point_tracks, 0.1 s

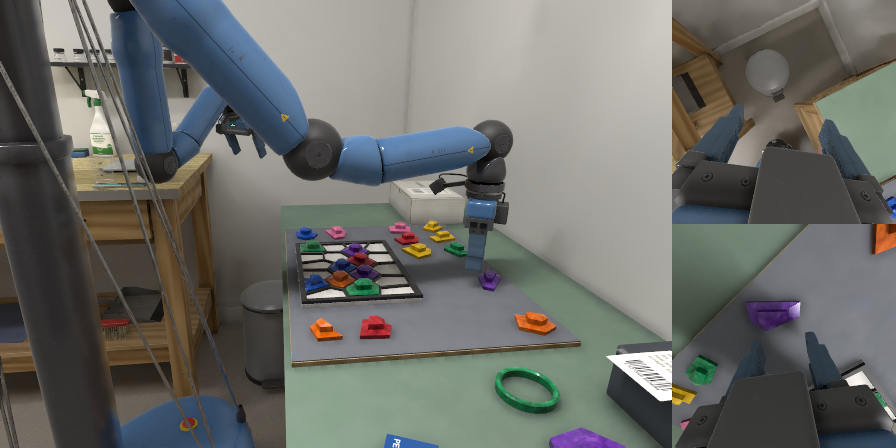R 270 66 823, -1 95 31, -37 29 -88, 52. L -273 -229 1340, 19 74 65, 87 18 -46, 94. Base. Camera 377, 1 -95 -31
0: (482.1, 197.0, 0.786)
1: (475.9, 250.8, 0.855)
2: (472.9, 264.1, 0.792)
10: (235.2, 115.9, 1.262)
11: (262.6, 152.1, 1.314)
12: (234.3, 148.4, 1.366)
base: (0.000, 0.000, 0.000)

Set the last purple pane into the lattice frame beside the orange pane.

0: (497.0, 200.2, 0.784)
1: (490.6, 253.9, 0.853)
2: (487.7, 267.3, 0.790)
10: (235.2, 115.9, 1.262)
11: (262.5, 152.1, 1.314)
12: (234.3, 148.4, 1.366)
